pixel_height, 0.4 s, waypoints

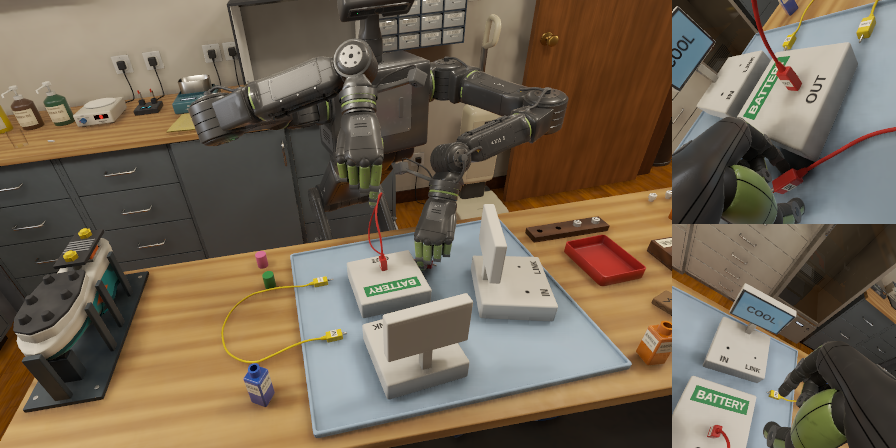R 31 373 622, 1 100 0, -4 0 -100, 17, tips 15 24 124, 15 69 126, 7 43 74, -10 40 66, -22 39 60. L 143 590 684, -1 100 0, 43 1 90, 17, tips 15 -24 124, 15 -68 125, 6 -44 74, -10 -40 66, -22 -39 60. Base. Camera 612, -5 57 82, 100 9 0

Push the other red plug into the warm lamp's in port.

R371193239500500499499t500500500i500500500m500500500r500500500l500500500 L425263011501500500501t501499501i500499500m500500499r500500500l501500499 B499501500
